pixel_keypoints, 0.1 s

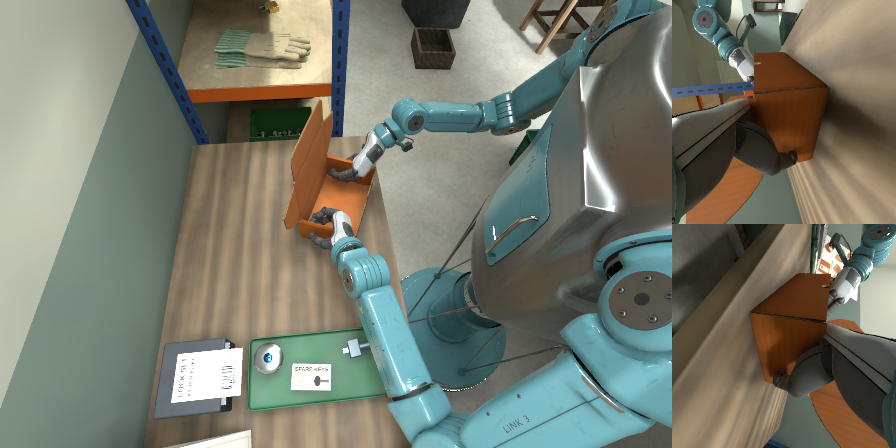R 7 -142 832, -73 10 68, -32 82 -47, 4, tips 12 36 123, 21 56 123, 4 56 125. L -50 15 728, -72 5 69, -30 88 -37, 15, tips 15 -34 122, 21 -65 125, 4 -63 126. Base. Camera 684, 2 -49 -87

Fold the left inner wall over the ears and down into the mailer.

R539409519504422512502428517t505516494i500495498m500492497 L515508516475517516477506509t503489497i500508497m500509497 B500500500
